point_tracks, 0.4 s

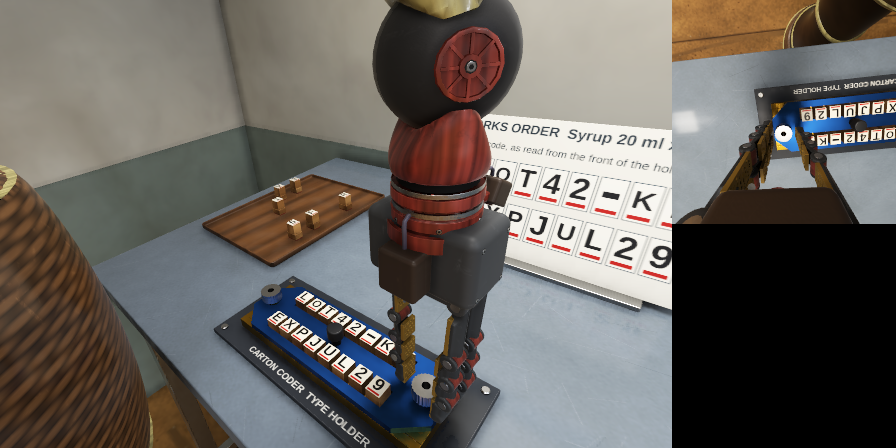R 86 144 349, 8 87 49, -69 -30 66, 36. Base. Camera 370, -9 -87 -49
0: (431.0, 273.3, 0.291)
1: (451.9, 392.0, 0.331)
2: (401.8, 358.1, 0.368)
base: (0.000, 0.000, 0.000)

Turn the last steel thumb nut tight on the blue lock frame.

0: (430.5, 273.4, 0.292)
1: (454.1, 370.7, 0.351)
2: (396.4, 378.6, 0.348)
